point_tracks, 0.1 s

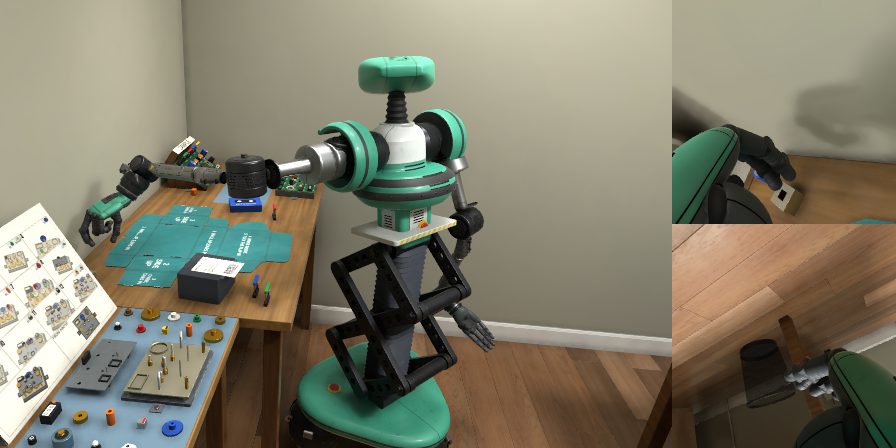R 510 411 1862, 38 41 -83, 55 62 56, 96, tips 15 -12 123, 21 106 124, 4 106 125, -13 107 122, -28 104 102. L -627 41 1413, -14 94 31, 76 -9 64, 41, tips 15 -19 124, 24 -75 126, 6 -75 125, -10 -40 66, -22 -39 60. Base. Camera 1546, 7 -91 -41
0: (459.7, 320.3, 1.961)
1: (472.8, 331.2, 1.829)
2: (485.8, 347.4, 1.894)
3: (0.015, -0.012, 0.123)
4: (0.021, 0.106, 0.124)
5: (0.004, 0.106, 0.125)
6: (-0.013, 0.107, 0.122)
7: (-0.028, 0.104, 0.102)
10: (101.4, 195.5, 1.376)
11: (112.9, 237.0, 1.433)
12: (89.1, 239.6, 1.394)
13: (0.015, -0.019, 0.124)
14: (0.024, -0.075, 0.126)
15: (0.006, -0.075, 0.125)
16: (-0.010, -0.040, 0.066)
17: (-0.022, -0.039, 0.060)
base: (0.000, 0.000, 0.000)

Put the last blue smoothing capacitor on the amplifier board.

10: (84.4, 206.4, 1.322)
11: (95.7, 248.9, 1.379)
12: (71.4, 252.4, 1.336)
17: (-0.021, -0.039, 0.060)
